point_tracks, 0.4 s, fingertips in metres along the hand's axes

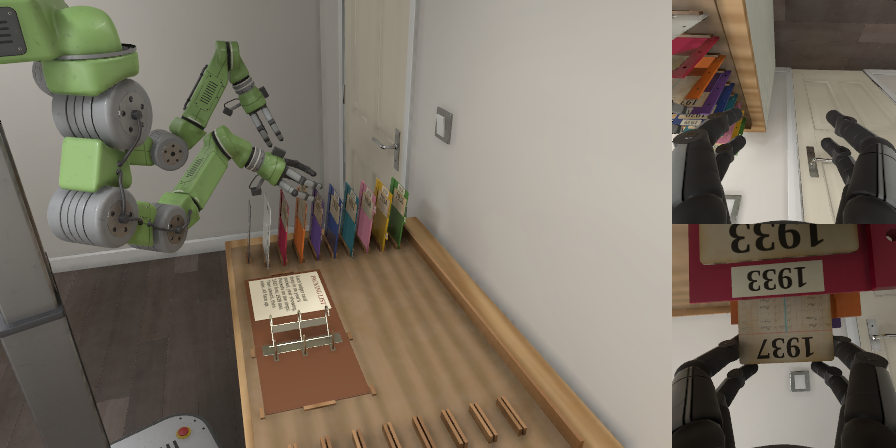R -66 -104 1286, 84 35 41, -22 -48 85, 74, tips 18 -47 147, 18 43 147, -18 41 147, -18 -40 147. L -193 -270 1456, 42 75 51, -24 -44 86, 94, tips 18 55 147, 18 -55 147, -18 -55 147, -18 54 147. Base. Camera 719, -1 -89 -46
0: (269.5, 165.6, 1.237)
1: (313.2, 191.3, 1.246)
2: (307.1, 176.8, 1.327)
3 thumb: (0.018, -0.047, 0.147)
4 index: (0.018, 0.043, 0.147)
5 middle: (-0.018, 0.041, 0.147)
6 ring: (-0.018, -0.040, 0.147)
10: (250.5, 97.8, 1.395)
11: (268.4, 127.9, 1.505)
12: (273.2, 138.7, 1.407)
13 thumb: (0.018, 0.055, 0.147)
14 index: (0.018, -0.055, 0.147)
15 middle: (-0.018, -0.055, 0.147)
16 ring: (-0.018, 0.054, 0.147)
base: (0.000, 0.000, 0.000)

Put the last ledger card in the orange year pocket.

0: (269.7, 165.8, 1.237)
1: (313.4, 191.4, 1.246)
2: (307.2, 177.0, 1.326)
3 thumb: (0.018, -0.048, 0.147)
4 index: (0.018, 0.043, 0.148)
6 ring: (-0.018, -0.041, 0.147)
10: (250.5, 97.8, 1.396)
11: (268.0, 127.1, 1.514)
12: (273.8, 139.7, 1.399)
13 thumb: (0.018, 0.067, 0.147)
14 index: (0.018, -0.067, 0.147)
15 middle: (-0.018, -0.067, 0.147)
16 ring: (-0.018, 0.066, 0.147)
